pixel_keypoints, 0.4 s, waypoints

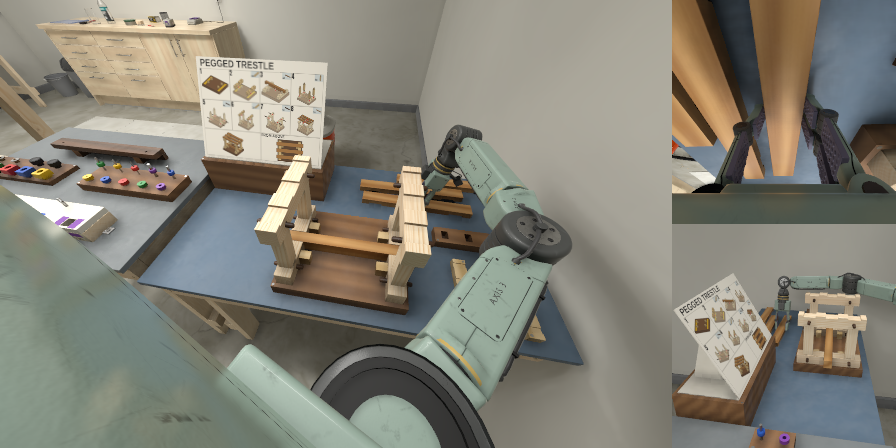R 288 -82 801, -24 60 76, -21 73 -65, 46. Base. Head 31 49. Camera 574, 0 -66 -75

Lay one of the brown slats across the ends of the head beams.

R613366333589411353589426355 B500500500
